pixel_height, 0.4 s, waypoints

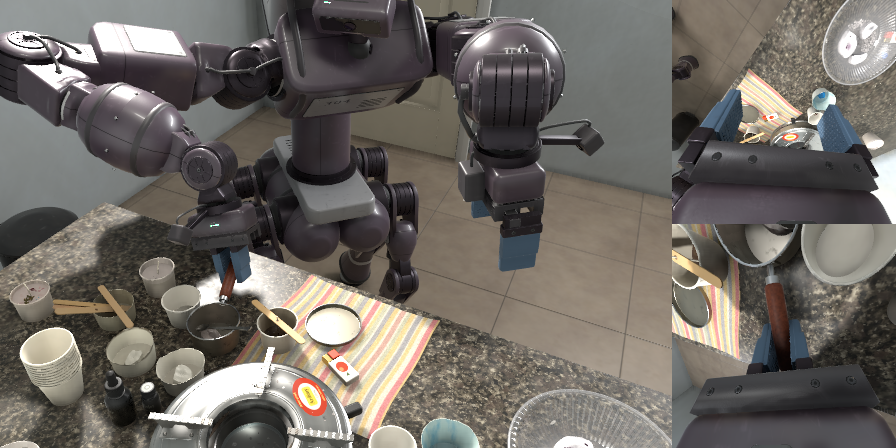R -157 596 688, 19 90 -39, -95 27 16, 16. L 194 397 534, 12 99 -1, 9 -2 -100, 94. Camera 631, 0 59 81, 100 0 0

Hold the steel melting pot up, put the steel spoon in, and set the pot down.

R234272034500500500527 L500230234
